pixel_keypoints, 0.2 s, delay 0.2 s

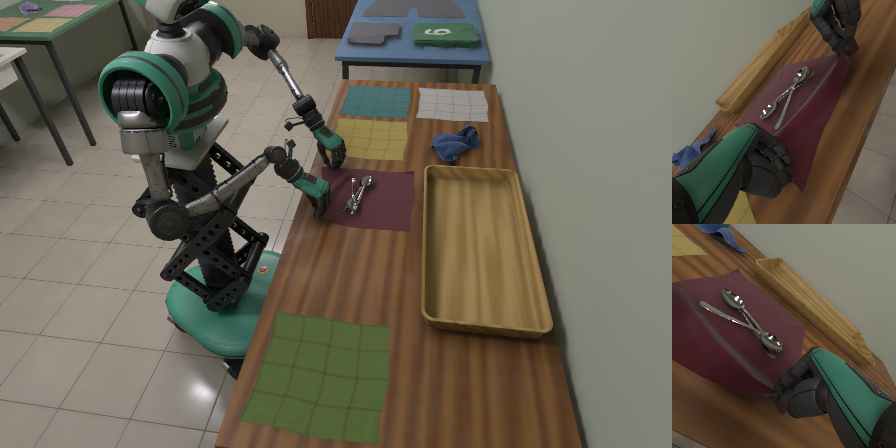R -49 -49 1367, 7 75 66, 99 5 -16, 0, tips 15 40 125, 21 50 126, 4 48 126, -13 47 122, -28 49 109. L -18 -201 1570, 8 77 63, -77 -35 53, 2, tips 15 -41 123, 21 -58 125, 4 -57 125, -12 -57 122, -28 -59 109. Base. Camera 1680, -3 -75 -66

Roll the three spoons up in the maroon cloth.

R479426500t503523490i498486494m501493496r500500500l500500500 L491366501492412499495414502t501491498i500503499m500503499r500503500l500503500 B500500500
